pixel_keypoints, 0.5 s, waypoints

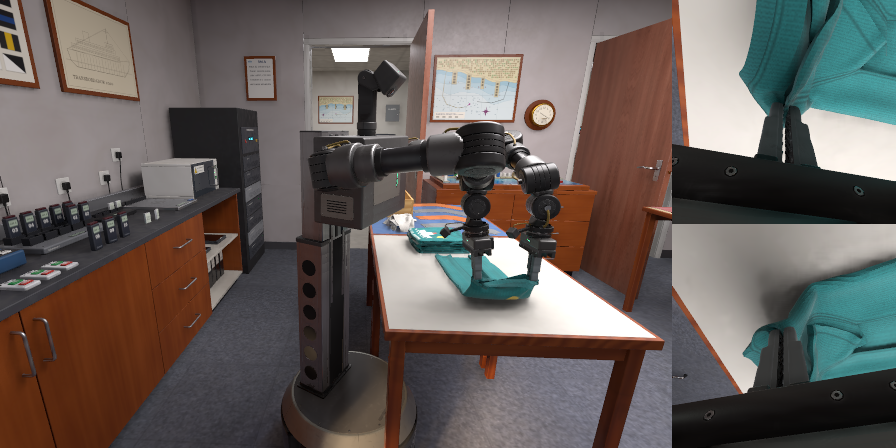R 415 149 1005, 11 97 20, 6 -21 98, 2. L 576 152 1000, -1 98 22, 5 -21 98, 5. Base. Camera 509, 0 -96 -27

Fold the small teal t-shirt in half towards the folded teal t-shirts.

R637511506640572502636567510 L699512506692569500695573508 B500500500
